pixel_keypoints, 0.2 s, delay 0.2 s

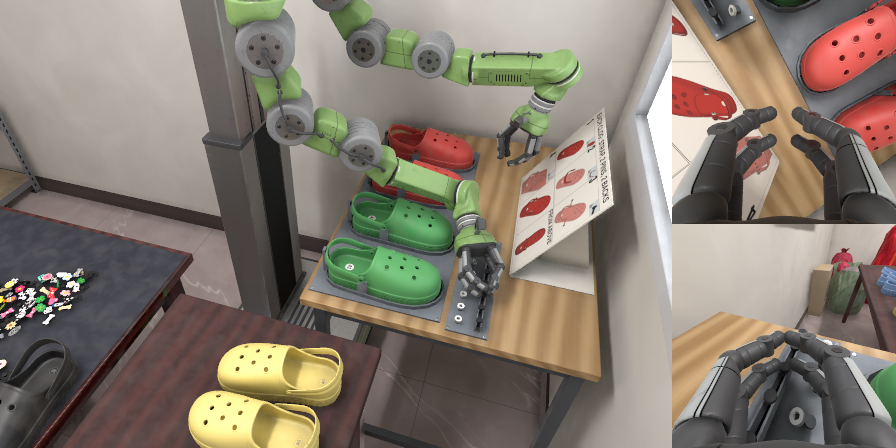R 338 145 1111, 9 86 -51, -100 7 -4, 0, tips 18 -6 146, 18 7 146, -18 13 147, -18 -12 147. L 469 -181 1327, -26 74 62, -63 -62 47, 16, tips 18 16 147, 18 -16 146, -18 -16 147, -18 16 147. Base. Camera 898, -3 -75 -66

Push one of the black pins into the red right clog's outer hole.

R637516489t500502499i500496499m500492497r500507497 L694341500667394499676403501i500499500m500500500r500500500 B500500500
